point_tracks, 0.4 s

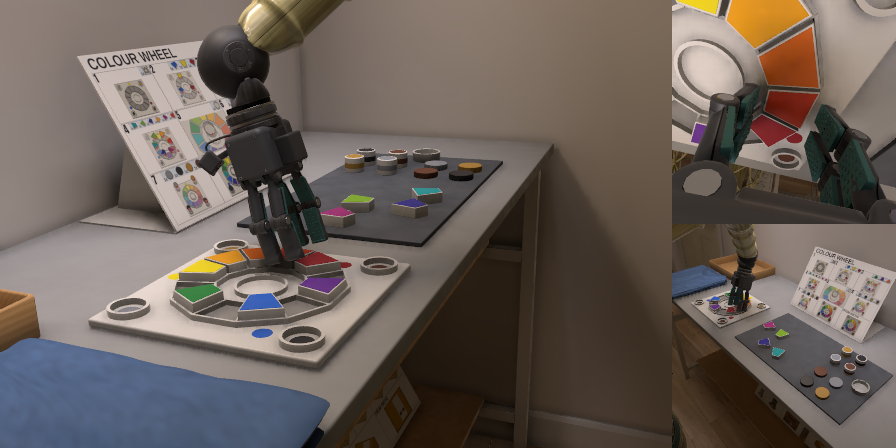R -52 20 929, 31 94 16, 40 -28 87, 58. Camera 343, -3 -95 -30
0: (262.6, 148.4, 0.910)
1: (279.3, 248.8, 0.895)
2: (307.3, 230.1, 0.963)

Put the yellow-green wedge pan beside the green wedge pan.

0: (267.8, 124.5, 0.920)
1: (282.6, 223.7, 0.905)
2: (312.9, 207.0, 0.971)
